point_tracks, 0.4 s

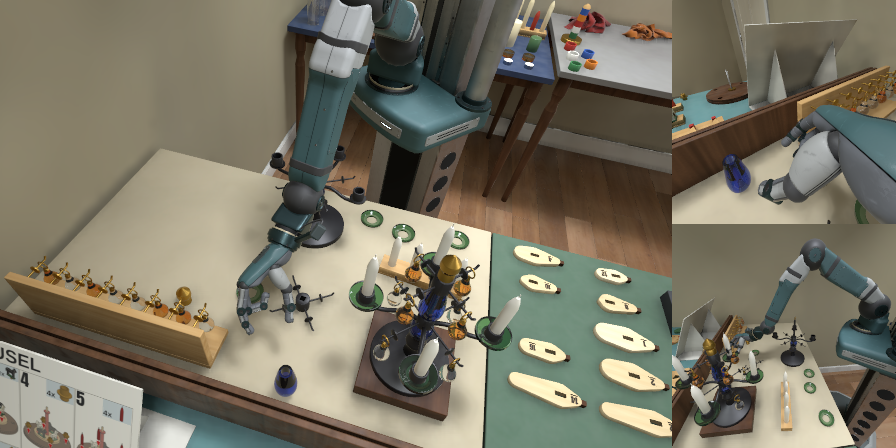R -120 175 760, 20 98 7, -93 21 -30, 36, tips 15 11 124, 15 83 125, 6 43 74. Base. Camera 785, 8 -67 -73
0: (253.8, 255.7, 0.751)
1: (283.3, 316.0, 0.768)
2: (252.6, 324.9, 0.751)
3: (0.015, 0.011, 0.124)
4: (0.015, 0.083, 0.125)
5: (0.006, 0.043, 0.074)
base: (0.000, 0.000, 0.000)

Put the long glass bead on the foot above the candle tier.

0: (258.8, 278.7, 0.759)
1: (289.1, 338.9, 0.768)
2: (258.4, 348.4, 0.751)
4: (0.014, 0.083, 0.125)
5: (0.006, 0.043, 0.073)
